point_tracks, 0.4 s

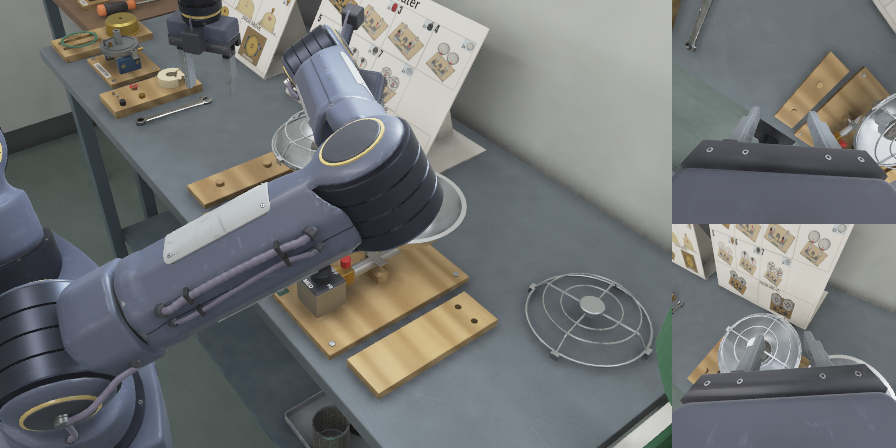R 34 -184 1066, 25 6 97, 95 19 -26, 54. L -218 -244 1215, 0 76 65, 93 23 -27, 68. Base. Camera 765, -1 -76 -65
0: (337.9, 82.1, 0.949)
1: (334.1, 98.4, 1.075)
2: (380.8, 105.7, 1.056)
10: (200.9, 16.9, 1.137)
11: (232.1, 87.1, 1.203)
12: (187.3, 78.2, 1.227)
base: (0.000, 0.000, 0.000)

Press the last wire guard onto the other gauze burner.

0: (386.1, 106.2, 0.918)
1: (395.1, 120.8, 1.042)
2: (439.2, 136.2, 1.008)
10: (201.0, 16.9, 1.137)
11: (232.1, 87.1, 1.203)
12: (187.3, 78.1, 1.227)
